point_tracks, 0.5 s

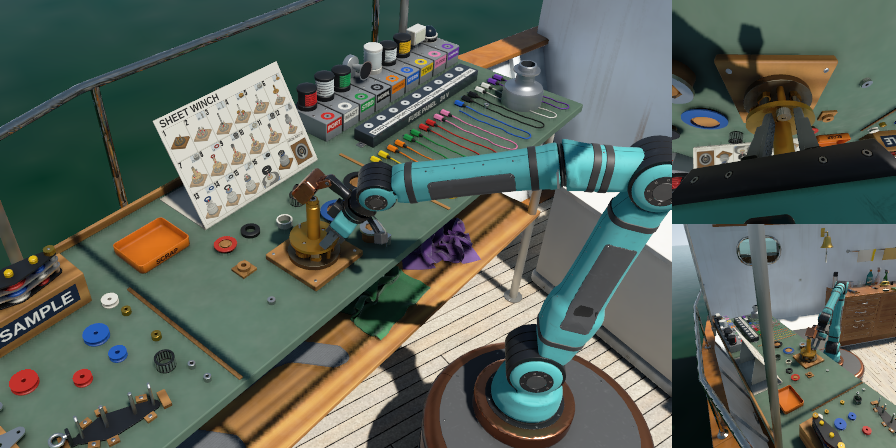R -17 35 1644, -46 51 73, -44 58 -69, 28. Base. Camera 1168, 0 -77 -64
0: (352.7, 211.2, 1.557)
1: (332.4, 231.8, 1.660)
2: (323.3, 243.9, 1.627)
base: (0.000, 0.000, 0.000)

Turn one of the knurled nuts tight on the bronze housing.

0: (355.0, 199.4, 1.589)
1: (325.9, 230.9, 1.662)
2: (330.1, 244.0, 1.627)
